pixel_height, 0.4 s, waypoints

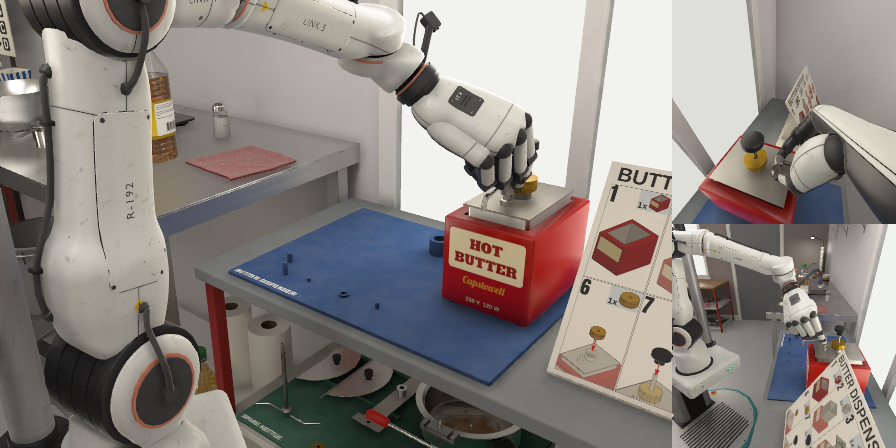R 242 330 938, 34 86 39, 76 -1 -65, 2, tips 23 49 176, 23 82 178, 9 64 89, -14 61 79, -31 59 72. Base. Camera 552, -1 39 92, 100 3 0

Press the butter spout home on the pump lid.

R504178222500500500498t502531488i505468486m500499500r500500500l501500500 B500500500
